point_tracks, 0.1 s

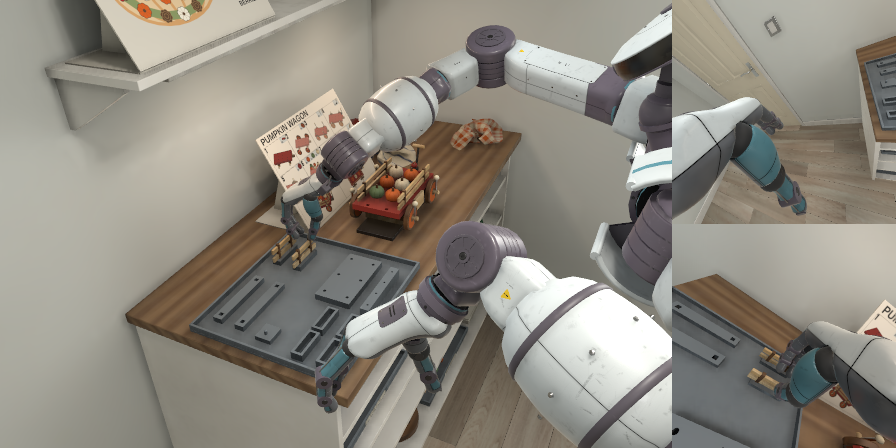R -79 19 1482, 6 85 53, -88 -21 43, 18, tips 21 39 153, 33 78 154, 9 77 154. L 63 225 819, 5 84 53, 100 -8 4, 119, tips 21 14 152, 30 -130 154, 6 -130 154. Base. Camera 897, -6 -85 -53
0: (298.9, 188.6, 1.419)
1: (310.1, 232.4, 1.474)
2: (297.0, 229.2, 1.491)
3: (0.021, 0.039, 0.153)
4: (0.033, 0.078, 0.154)
5: (0.009, 0.077, 0.154)
10: (379.7, 320.3, 0.755)
11: (430.4, 381.4, 0.822)
12: (330.3, 391.1, 0.816)
13: (0.021, 0.014, 0.152)
14: (0.030, -0.130, 0.154)
15: (0.006, -0.130, 0.154)
base: (0.000, 0.000, 0.000)

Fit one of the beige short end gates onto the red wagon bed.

0: (297.9, 191.3, 1.420)
1: (308.7, 235.0, 1.475)
2: (295.6, 231.6, 1.492)
3: (0.021, 0.039, 0.154)
5: (0.009, 0.078, 0.154)
10: (380.2, 319.9, 0.755)
11: (430.9, 380.9, 0.822)
12: (330.9, 390.6, 0.817)
